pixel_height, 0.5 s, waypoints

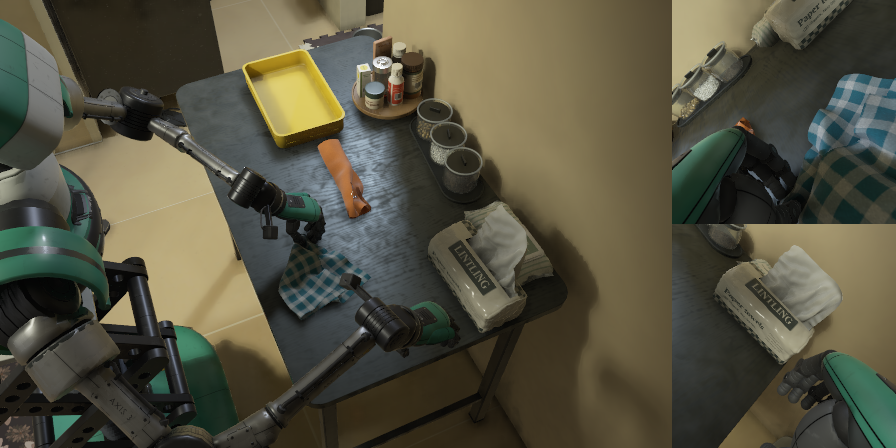R 124 1005 519, 1 100 -1, 80 0 60, 50, tips 15 15 124, 21 79 125, 4 79 125, -13 80 122, -27 82 109. L -88 1111 827, 1 100 1, -95 1 -31, 10, tips 14 -33 124, 21 -61 125, 4 -55 126, -13 -54 122, -28 -59 109. Base. Camera 1127, -2 79 61, 100 2 0

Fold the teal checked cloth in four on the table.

R418340122500500500501t500500500i500500500m500500501r500500500l500500500 L304238014500500500490t501491500i500509500m500509499r500506500l501510500 B500500500
